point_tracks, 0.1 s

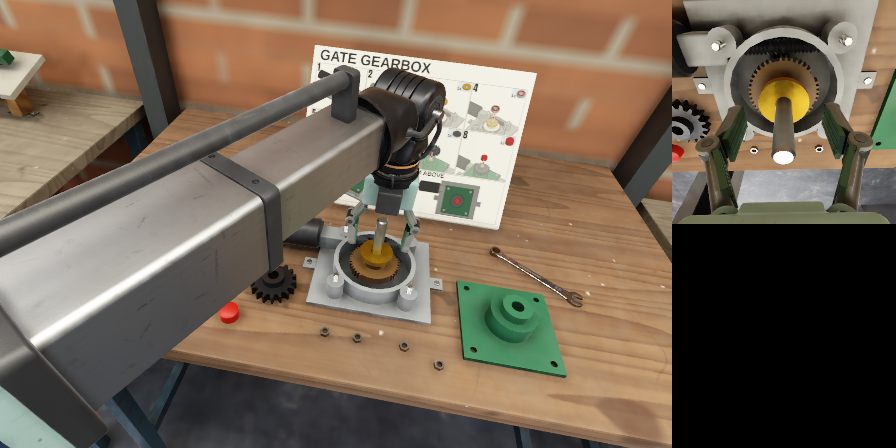R 69 24 606, -7 74 67, 99 16 -7, 72. Base. Camera 512, 6 -73 -68
0: (390.7, 176.8, 0.525)
1: (349.7, 233.6, 0.610)
2: (407.0, 242.8, 0.603)
base: (0.000, 0.000, 0.000)

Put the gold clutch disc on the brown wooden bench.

0: (388.3, 188.3, 0.539)
1: (348.6, 242.4, 0.623)
2: (404.6, 251.3, 0.617)
